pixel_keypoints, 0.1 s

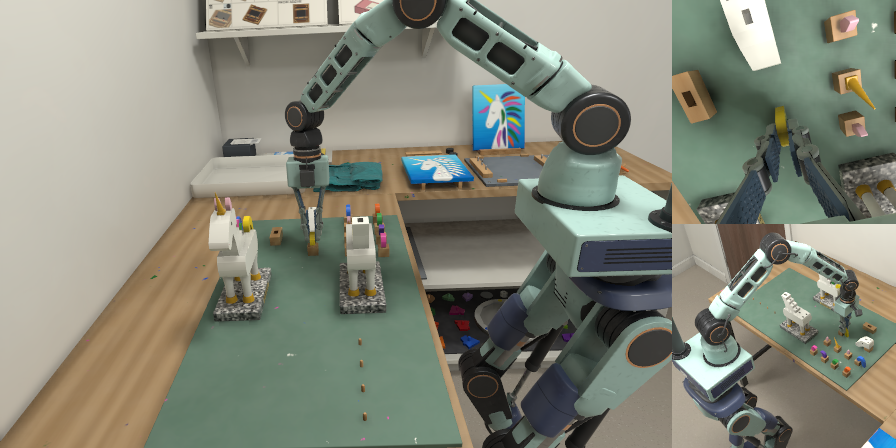R -58 19 1124, 4 94 35, 100 -4 -2, 12. Base. Camera 547, -4 -91 -42

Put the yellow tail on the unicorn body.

R472440500470511500480510500
